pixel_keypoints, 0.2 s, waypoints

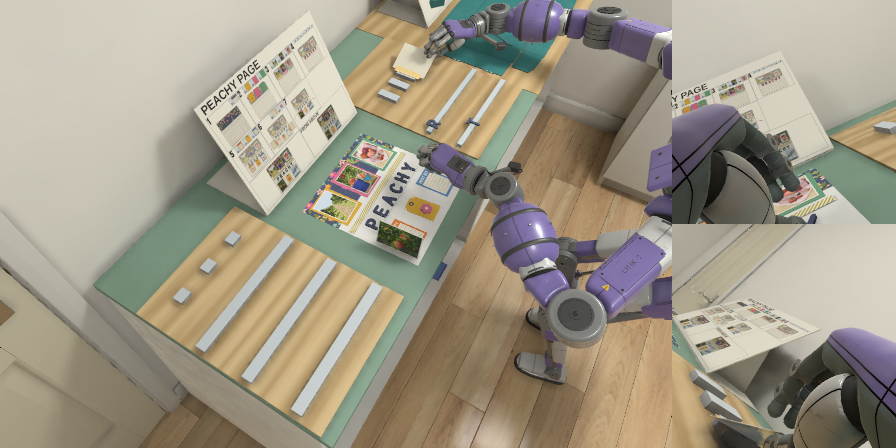R 281 -497 1425, -72 54 43, -56 -10 -82, 13, tips 15 34 124, 24 62 125, 6 62 125, -10 40 65. L 229 -148 1182, -33 1 95, 68 70 22, 20, tips 15 -30 124, 24 -64 125, 6 -64 125, -10 -40 66. Base. Camera 947, 0 -57 -82

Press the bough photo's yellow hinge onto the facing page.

R629203495595247493593243498t500503499i500498500m500498500r500500499 L620397500599419500586397499t500500499r500500500 B500500500
